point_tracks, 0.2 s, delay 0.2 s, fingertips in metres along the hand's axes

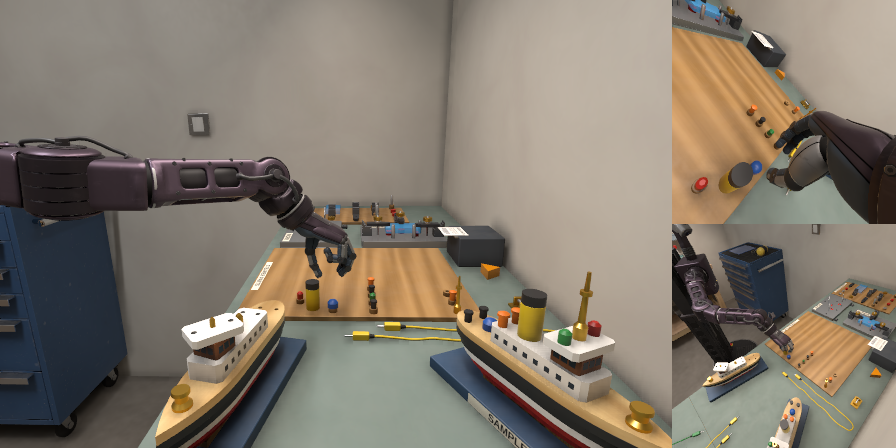R -11 83 710, 6 95 29, 97 -12 20, 27, tips 12 19 104, 20 59 105, 5 59 106, -9 34 55, -18 33 50. Base. Camera 357, -1 -97 -26
0: (324.4, 204.7, 0.675)
1: (315.7, 270.9, 0.706)
2: (341.4, 267.2, 0.715)
3 thumb: (0.012, 0.019, 0.104)
4 index: (0.020, 0.059, 0.105)
5 middle: (0.005, 0.059, 0.106)
6 ring: (-0.009, 0.034, 0.055)
7 little: (-0.018, 0.033, 0.050)
base: (0.000, 0.000, 0.000)

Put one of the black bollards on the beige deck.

0: (324.8, 209.4, 0.677)
1: (315.9, 275.3, 0.707)
2: (341.6, 271.6, 0.717)
3 thumb: (0.012, 0.019, 0.105)
4 index: (0.020, 0.059, 0.106)
5 middle: (0.005, 0.060, 0.106)
6 ring: (-0.009, 0.034, 0.054)
7 little: (-0.018, 0.033, 0.049)
